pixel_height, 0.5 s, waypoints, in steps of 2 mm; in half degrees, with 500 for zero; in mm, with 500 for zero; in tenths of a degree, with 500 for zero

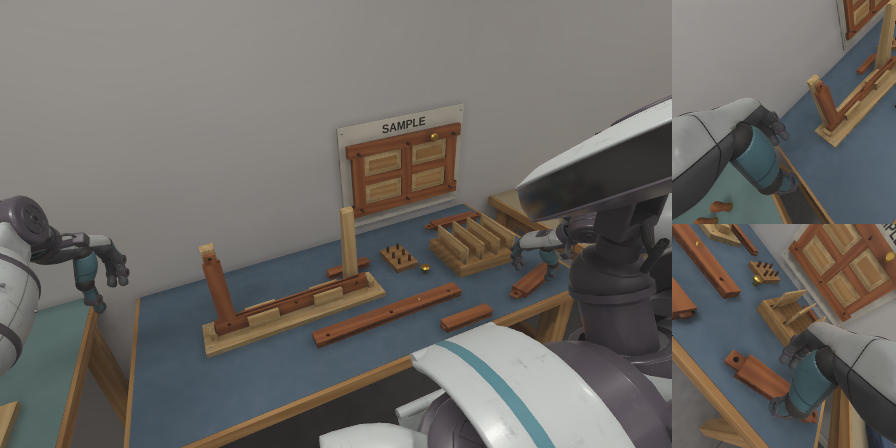R 538 749 937, 16 98 12, -61 0 79, 65, tips 21 15 153, 34 101 155, 9 101 154. L -515 475 618, 0 100 -1, 8 -1 -100, 61, tips 21 -17 153, 34 -99 155, 9 -99 154. Base. Camera 1610, -4 50 87, 100 9 0

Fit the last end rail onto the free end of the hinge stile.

R532278411500500500501t500500500i500499500m500500500 L107290567500500500501t500500500i500500500m500500500 B500500500
